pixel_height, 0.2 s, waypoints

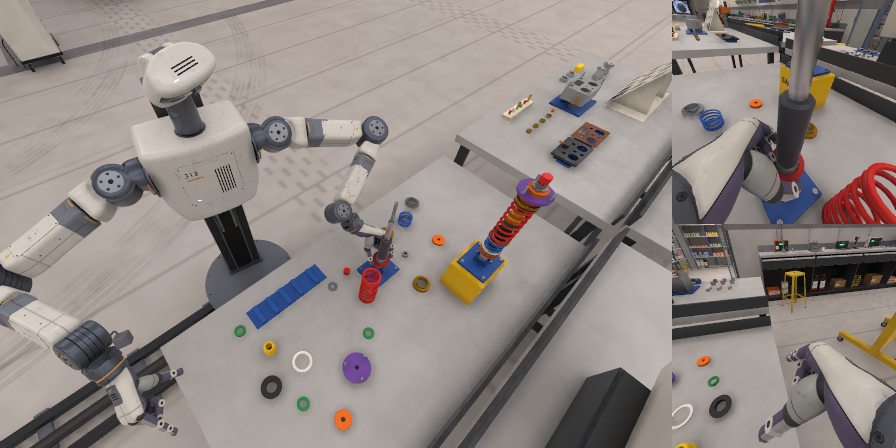R -336 792 100, 59 80 11, 19 0 -98, 72, tips 15 -12 123, 15 106 124, 6 43 74, -10 40 66, -21 39 60. L 177 903 540, 26 77 -59, -92 0 -40, 36, tips 15 -12 125, 15 -82 125, 6 -43 75, -10 -41 66, -21 -39 60. Base. Camera 987, 2 80 60, 100 -3 0

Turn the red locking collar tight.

R174400196500500500501t500500500i500500500m500500499r500500500l500500500 L381257084500547500483t500489498i501512499m500500497r500500498l500500498 B500500500
